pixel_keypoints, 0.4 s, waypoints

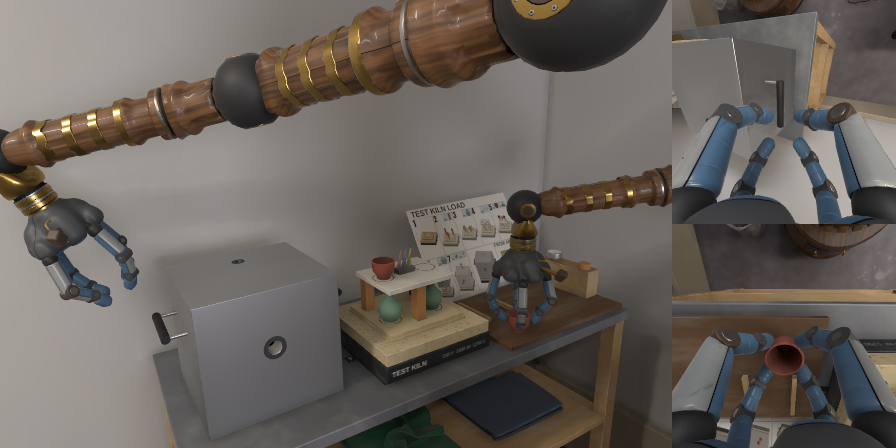R 462 232 1155, 5 97 26, -96 -3 29, 48, tips 0 -33 178, 34 0 178, 1 34 178, -34 0 178. L -406 112 838, 45 78 44, -18 56 -81, 47, tips 0 34 179, 34 0 178, 0 -34 178, -34 0 178. Base. Camera 600, -5 -97 -26

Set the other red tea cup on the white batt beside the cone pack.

R683535487692604489669602486t500513494i483500492m499481492r518499492 L234514500267610497290571503i500500500m500500500r500500500 B500500500
